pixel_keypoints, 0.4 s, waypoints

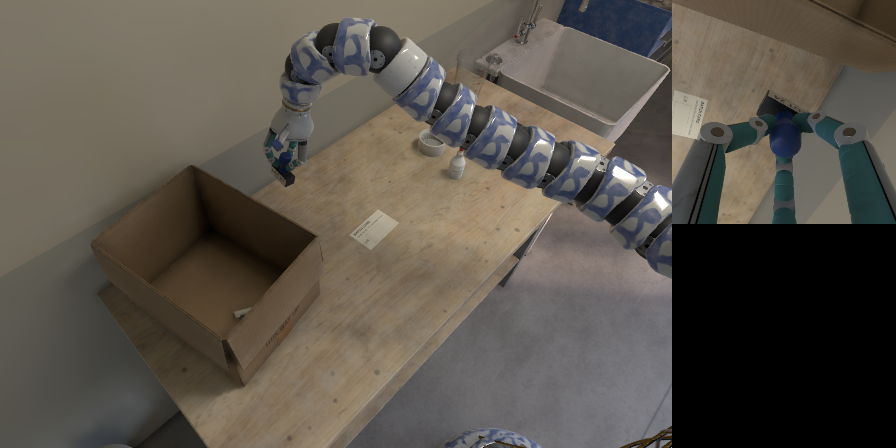R -116 -144 1018, -23 63 74, -66 -66 35, 18, tips 0 -16 146, 16 9 146, -15 9 146. Camera 1871, 1 -63 -78

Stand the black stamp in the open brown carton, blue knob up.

R440337388430412395421402386t500513494i485489491m514492492
